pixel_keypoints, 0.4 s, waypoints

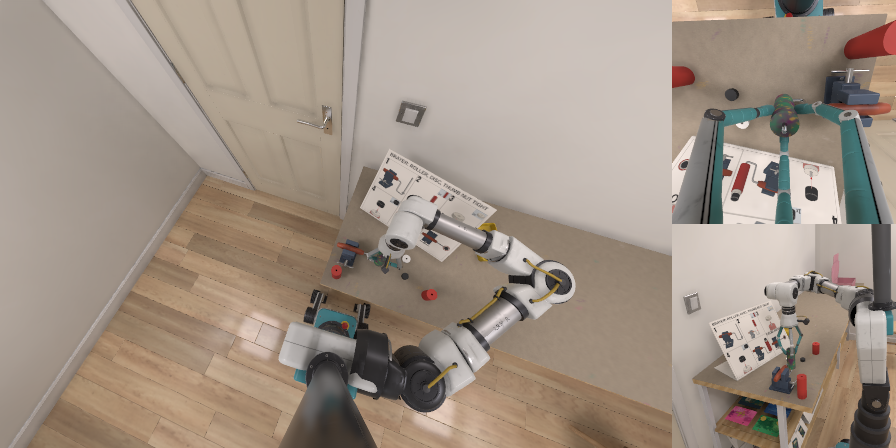R 175 126 847, 0 37 93, -62 -73 29, 33, tips 0 -22 198, 20 12 199, -20 12 198. Base. Camera 944, 0 -36 -93

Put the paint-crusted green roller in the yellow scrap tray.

R554533467550552472543538470t500534486i455474476m544474477 B500500500
